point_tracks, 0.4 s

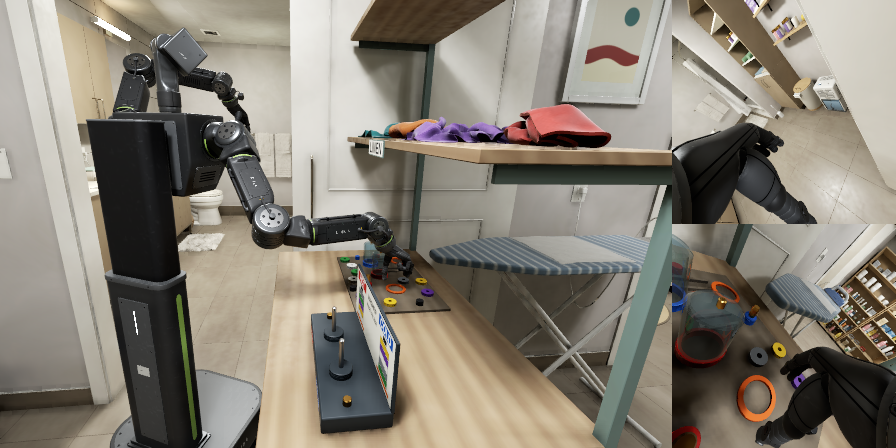R 189 162 1025, -2 96 27, 93 -8 36, 65, tips 13 0 105, 20 79 106, 6 78 105, -8 34 55, -18 33 50. L -405 -400 1394, -2 96 27, -31 25 -92, 81, tips 13 10 103, 18 -89 104, 3 -90 105, -11 -90 102, -24 -88 86. Base. Camera 493, 2 -96 -27
0: (397.4, 238.0, 0.993)
1: (382.8, 275.9, 1.009)
2: (406.1, 272.2, 1.041)
3: (0.013, 0.000, 0.105)
4: (0.020, 0.079, 0.106)
5: (0.006, 0.078, 0.105)
6: (-0.008, 0.034, 0.055)
7: (-0.018, 0.033, 0.050)
10: (239.3, 100.4, 1.362)
11: (233.9, 129.9, 1.348)
12: (247.4, 130.3, 1.440)
13: (0.013, 0.010, 0.103)
14: (0.018, -0.089, 0.104)
15: (0.003, -0.090, 0.105)
16: (-0.011, -0.090, 0.102)
17: (-0.024, -0.088, 0.086)
base: (0.000, 0.000, 0.000)

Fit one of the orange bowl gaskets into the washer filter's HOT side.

0: (398.8, 241.2, 1.009)
1: (384.2, 278.3, 1.027)
2: (407.4, 274.9, 1.056)
5: (0.005, 0.078, 0.105)
7: (-0.017, 0.033, 0.050)
10: (239.3, 100.4, 1.362)
11: (233.9, 129.9, 1.348)
12: (247.3, 130.2, 1.440)
